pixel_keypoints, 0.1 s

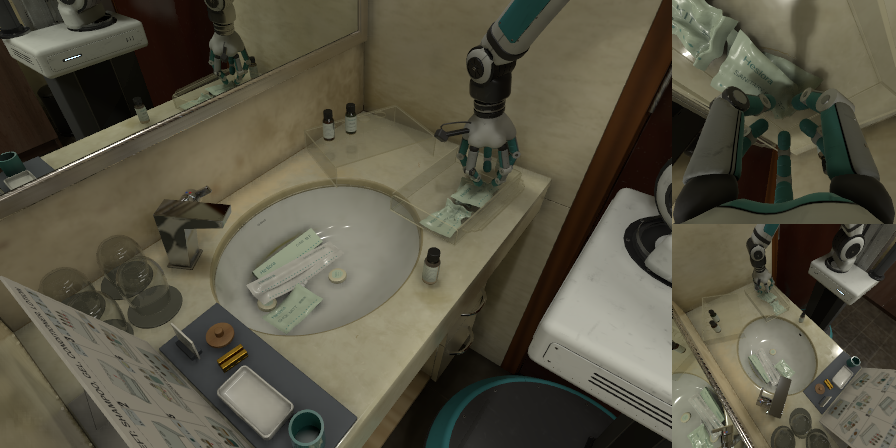R 337 -111 947, 19 76 62, 77 -51 39, 42, tips 0 -29 146, 28 -9 147, 17 24 147, -17 24 147, -28 -9 146. Base. Camera 1416, -4 -74 -68

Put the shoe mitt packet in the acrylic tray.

R653340487643423489659405487t500499500i500500500m500500500r500500500l499500500 B500500500
